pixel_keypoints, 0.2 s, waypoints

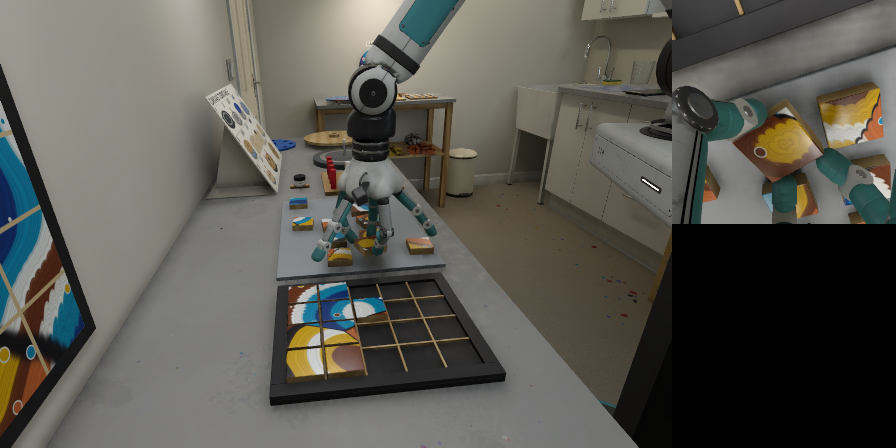R 58 27 692, 2 91 42, -39 -38 84, 47, tips 0 -32 147, 110 -36 132, 18 25 147, -18 26 147, -107 -35 134. Camera 364, -4 -91 -41

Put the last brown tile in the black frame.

R534429470544535490520520456t500503499i501500500m500497499r501498499l501500501
